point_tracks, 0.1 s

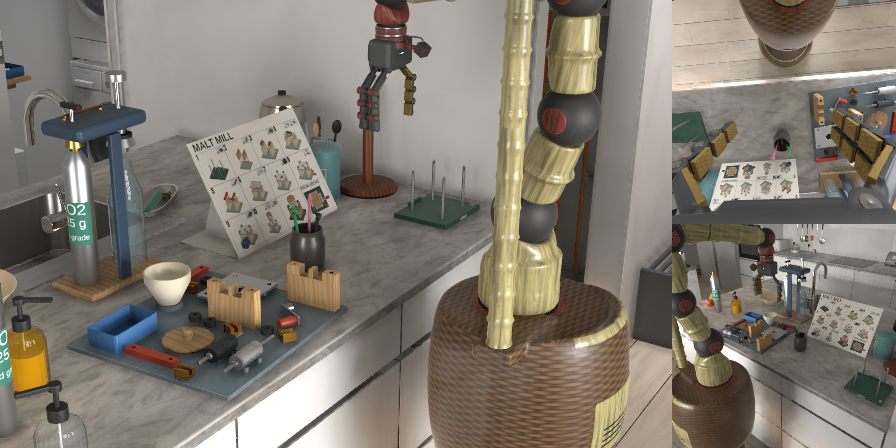R 112 -212 2164, 0 93 36, -60 29 -75, 132. Base. Camera 990, 0 -93 -36
0: (389.4, 65.0, 2.120)
1: (408.3, 113.8, 2.221)
2: (367.5, 129.8, 2.108)
base: (0.000, 0.000, 0.000)

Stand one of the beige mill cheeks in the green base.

0: (383.2, 74.9, 2.122)
1: (397.0, 125.2, 2.208)
2: (367.1, 137.5, 2.124)
